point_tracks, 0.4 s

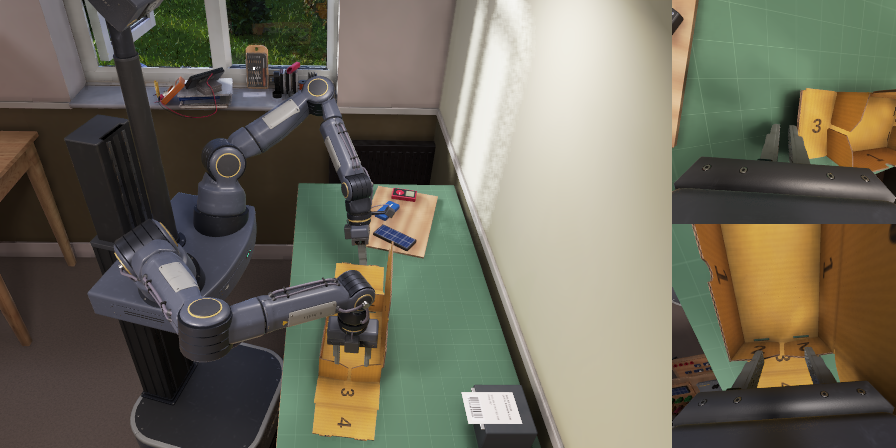R 37 316 1211, 0 79 61, 100 6 -7, 58. L 79 109 1502, 10 94 32, -10 33 -94, 12. Base. Camera 1078, 2 -78 -62
0: (352.2, 323.6, 1.138)
1: (334.4, 356.7, 1.214)
2: (367.5, 359.4, 1.209)
10: (358.9, 221.7, 1.464)
11: (362.0, 263.0, 1.487)
12: (362.5, 258.6, 1.517)
base: (0.000, 0.000, 0.000)

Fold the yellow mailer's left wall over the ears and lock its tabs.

0: (353.5, 329.2, 1.147)
1: (334.0, 360.8, 1.225)
2: (368.1, 363.8, 1.220)
10: (349.1, 224.0, 1.433)
11: (361.2, 267.8, 1.428)
12: (362.4, 258.6, 1.497)
